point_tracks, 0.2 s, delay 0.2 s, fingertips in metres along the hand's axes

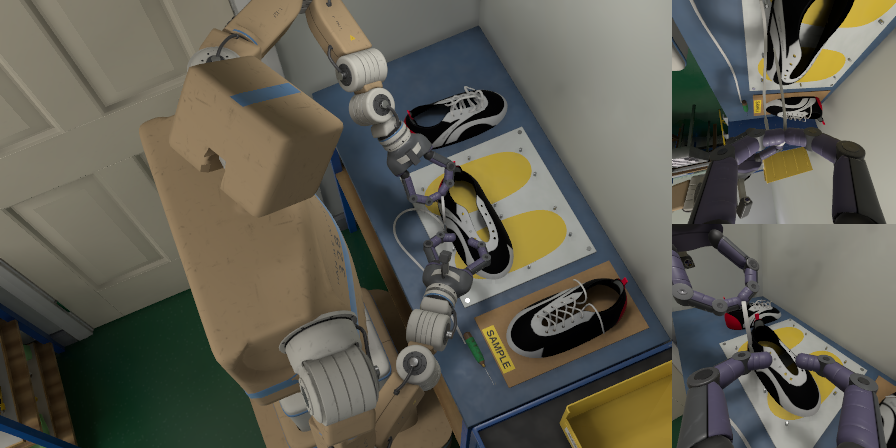R 249 24 1604, 36 -70 62, 93 22 -29, 23, tips 0 -20 130, 0 20 131. L 209 -53 1617, 61 70 37, 76 -65 -3, 0, tips 0 7 131, 0 -5 131. Base. Camera 1660, -12 -41 -90
0: (445.3, 280.9, 1.530)
1: (451.3, 233.0, 1.611)
2: (473.0, 237.9, 1.598)
3 thumb: (0.000, -0.020, 0.130)
4 index: (0.000, 0.020, 0.131)
10: (406.2, 151.5, 1.573)
11: (445.1, 193.0, 1.617)
12: (437.3, 199.5, 1.617)
13 thumb: (0.000, 0.007, 0.131)
14 index: (0.000, -0.005, 0.131)
base: (0.000, 0.000, 0.000)

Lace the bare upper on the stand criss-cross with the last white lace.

0: (445.1, 278.2, 1.532)
1: (451.1, 231.8, 1.616)
2: (472.8, 236.6, 1.603)
10: (409.0, 181.0, 1.572)
11: (464.9, 206.8, 1.584)
12: (460.8, 215.6, 1.579)
13 thumb: (0.000, 0.001, 0.126)
14 index: (0.000, 0.005, 0.125)
